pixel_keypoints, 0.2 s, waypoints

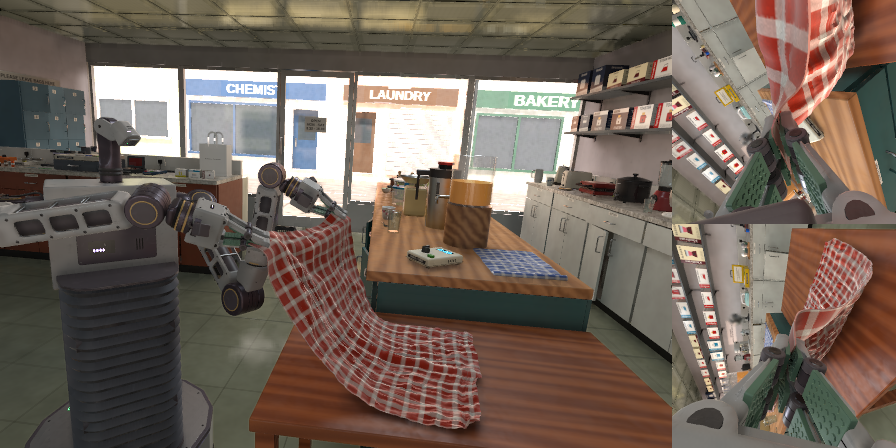R -160 36 862, 90 31 32, -42 83 36, 2. L 13 -25 1193, 86 51 7, -49 78 39, 2. Camera 1295, 5 -98 -21

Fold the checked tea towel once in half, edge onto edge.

R371463514427484512426493509 L477432505511465495513460498
